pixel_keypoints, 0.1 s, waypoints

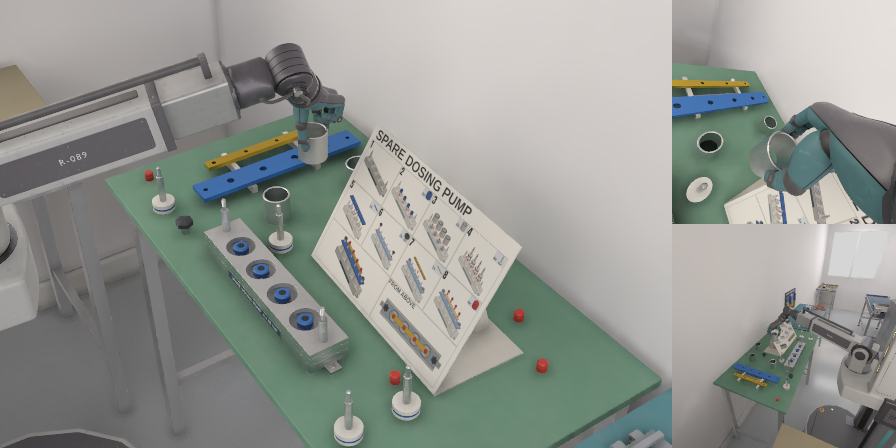R -41 -167 1764, 1 77 64, 43 -58 69, 48, tips 15 13 123, 23 77 123, 7 76 123, -8 29 65, -17 31 57. Base. Camera 1220, -1 -78 -63

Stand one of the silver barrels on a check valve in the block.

R475351473470444477484422471t501526493i499485498m500484495r499500498l501500501 B500500500
